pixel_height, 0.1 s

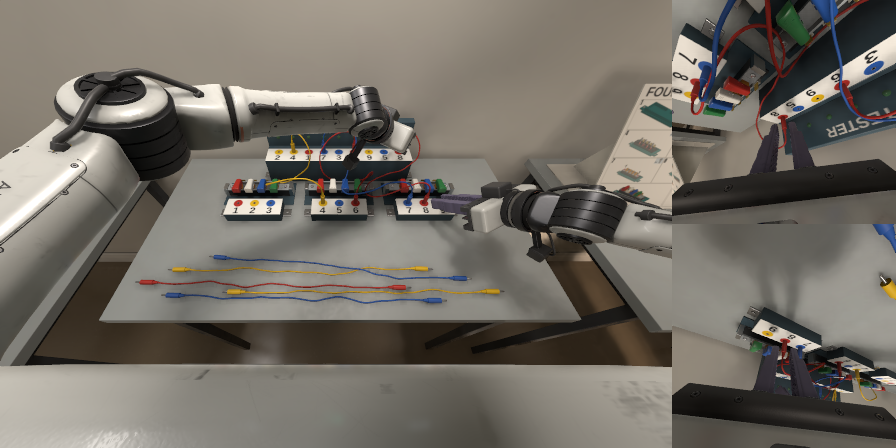R 257 412 362, -31 66 68, -90 3 -44, 20. L 159 363 521, 44 66 61, -80 -3 60, 19. Base. Head 0 54. Camera 492, 0 81 58, 100 0 0

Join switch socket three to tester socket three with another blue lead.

R455199118491492487500 L390137167493507514500 B500500500 E499500
